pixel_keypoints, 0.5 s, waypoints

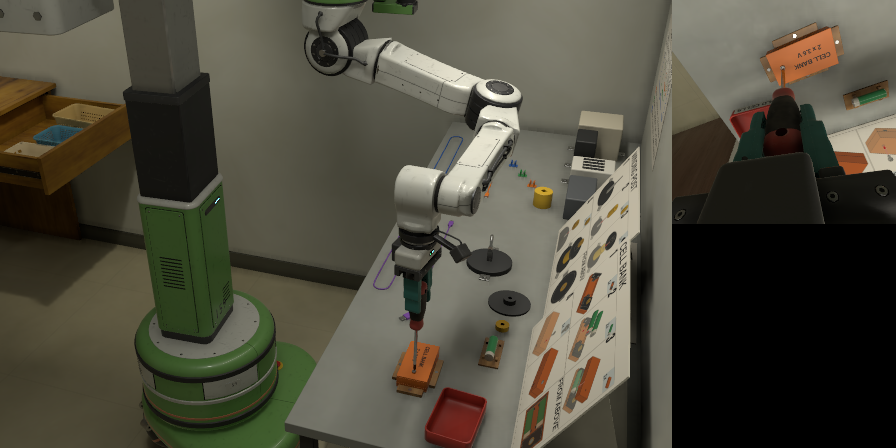R 149 138 1369, 4 87 48, 51 -43 74, 31. Base. Camera 1008, -1 -87 -50

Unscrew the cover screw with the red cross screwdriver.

R580534502580627504579606502 B500500500
